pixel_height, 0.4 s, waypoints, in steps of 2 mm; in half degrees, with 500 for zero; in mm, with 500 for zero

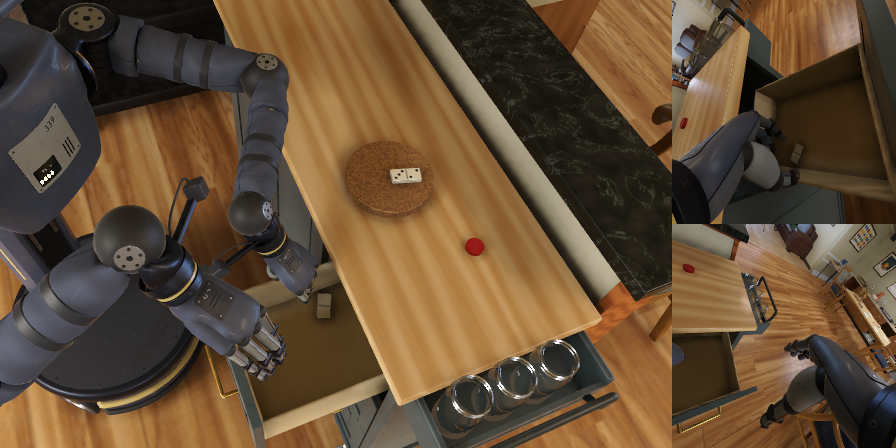R -78 754 290, 0 100 0, 92 0 -38, 96, tips 15 -12 123, 21 106 124, 4 106 125, -13 107 122, -28 104 102. L -19 1052 501, -4 98 21, -80 -15 59, 31, tips 15 -15 124, 15 -78 125, 6 -44 75, -10 -40 66, -21 -39 60. Camera 1897, 6 85 52, 100 -7 0

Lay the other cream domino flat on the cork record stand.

R237331571 L303302382506478494501t501500500i500499500m499500500r500500500l499499499
